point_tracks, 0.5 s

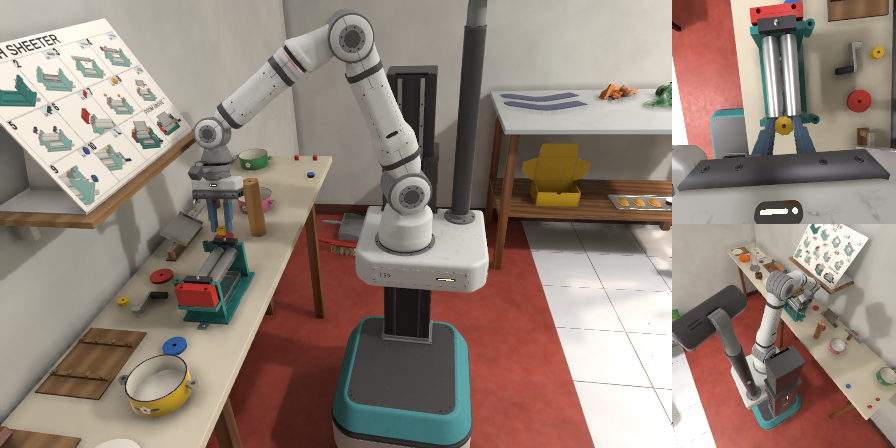R -276 7 1121, 3 97 26, -98 -2 18, 25. Base. Camera 713, -6 -86 -51
0: (216.1, 176.7, 1.090)
1: (229.6, 226.2, 1.117)
2: (212.0, 225.7, 1.125)
base: (0.000, 0.000, 0.000)

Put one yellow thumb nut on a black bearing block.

0: (216.9, 178.8, 1.094)
1: (228.0, 228.0, 1.122)
2: (214.8, 227.7, 1.128)
